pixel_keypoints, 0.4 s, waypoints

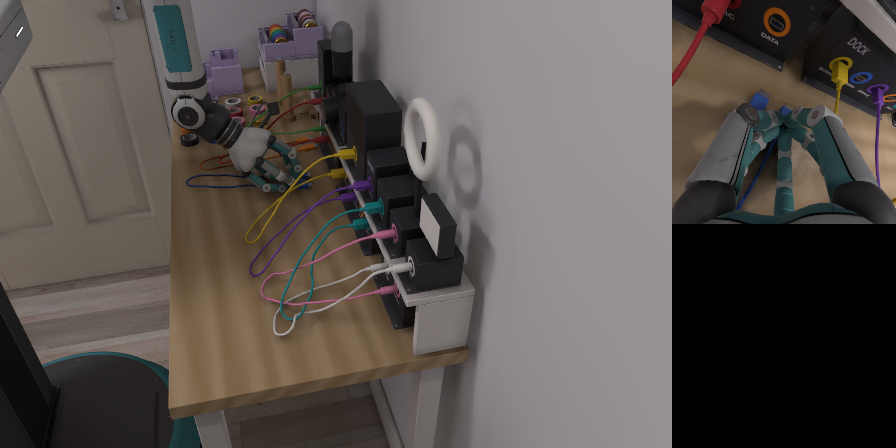R -92 -97 1232, 76 53 39, -21 76 -61, 11, tips 0 -15 145, 13 -4 143, 8 11 144, -7 11 144, -13 -5 144. Base. Camera 682, -2 -80 -60

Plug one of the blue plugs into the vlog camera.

R410373493457415491454428494t500502499i498500500m498498499r501497499l501501499 B500499500
